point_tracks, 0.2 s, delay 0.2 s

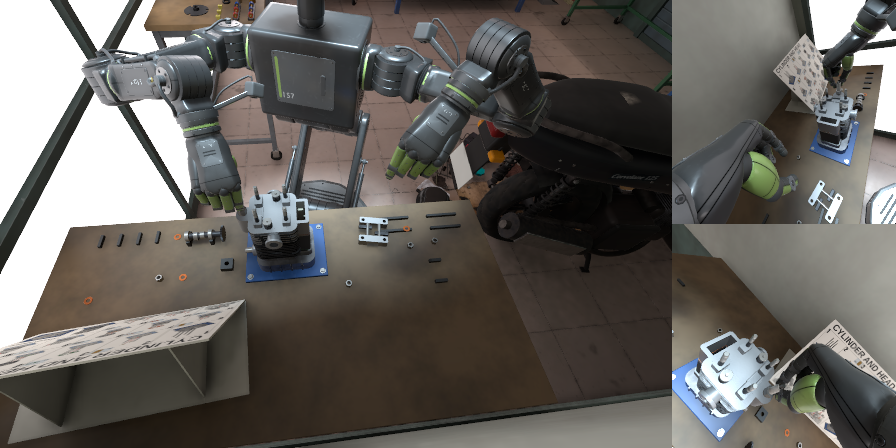R -191 -39 598, -4 56 83, 36 78 -51, 0, tips 11 39 125, 18 54 126, 6 45 70, -10 42 62, -21 40 56. L 111 -105 564, -25 42 87, 56 -68 48, 17, tips 15 -24 125, 15 -69 125, 6 -43 75, -10 -40 66, -21 -39 60. Base. Camera 1498, 3 -55 -83
0: (218.5, 156.4, 0.498)
1: (234.2, 198.6, 0.603)
2: (236.3, 206.4, 0.593)
3: (0.011, 0.039, 0.125)
4: (0.018, 0.054, 0.126)
5: (0.006, 0.045, 0.070)
6: (-0.010, 0.042, 0.062)
7: (-0.021, 0.040, 0.056)
10: (430.5, 118.1, 0.460)
11: (400.8, 159.3, 0.573)
12: (391.4, 171.4, 0.555)
13: (0.015, -0.024, 0.125)
14: (0.015, -0.069, 0.125)
15: (0.006, -0.043, 0.075)
16: (-0.010, -0.040, 0.066)
17: (-0.021, -0.039, 0.060)
base: (0.000, 0.000, 0.000)

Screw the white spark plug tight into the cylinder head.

0: (220.0, 155.6, 0.499)
1: (235.4, 197.9, 0.603)
2: (237.6, 205.7, 0.593)
3: (0.021, 0.056, 0.118)
4: (0.019, 0.039, 0.119)
5: (0.007, 0.045, 0.069)
7: (-0.021, 0.040, 0.055)
10: (430.6, 117.9, 0.460)
11: (400.9, 159.2, 0.573)
12: (391.4, 171.2, 0.555)
13: (0.014, -0.025, 0.124)
17: (-0.022, -0.039, 0.059)
base: (0.000, 0.000, 0.001)
